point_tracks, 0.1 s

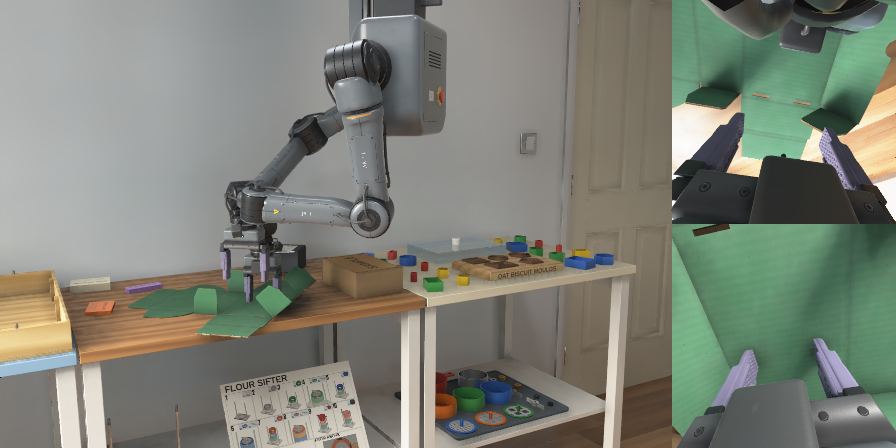R -202 206 1862, 1 99 15, -97 -3 24, 70. L -232 132 1718, 1 99 16, 97 3 -25, 94. Base. Camera 515, -2 -99 -16
0: (261.2, 254.9, 1.843)
1: (277.8, 297.9, 1.851)
2: (247.2, 296.3, 1.873)
10: (243.1, 228.2, 1.699)
11: (265.6, 275.3, 1.704)
12: (224.2, 273.2, 1.732)
base: (0.000, 0.000, 0.000)

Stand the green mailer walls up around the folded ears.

0: (264.6, 260.3, 1.848)
1: (281.2, 303.1, 1.857)
2: (250.7, 301.4, 1.878)
10: (227.3, 226.9, 1.709)
11: (249.8, 273.7, 1.714)
12: (208.9, 271.7, 1.742)
